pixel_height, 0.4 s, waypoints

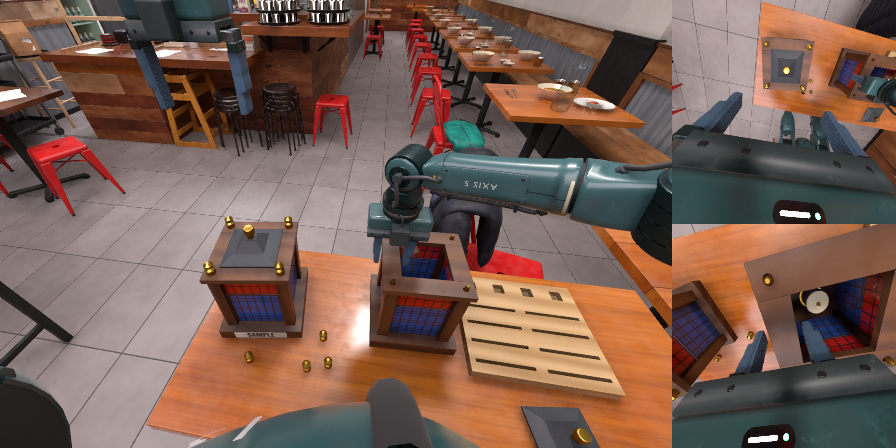R 114 432 382, -1 100 0, 99 1 -11, 49. L -183 129 402, 0 100 0, 99 0 -17, 110. Base. Camera 639, 0 66 75, 100 0 0

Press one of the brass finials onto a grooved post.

R391253215500500500501 B500500500
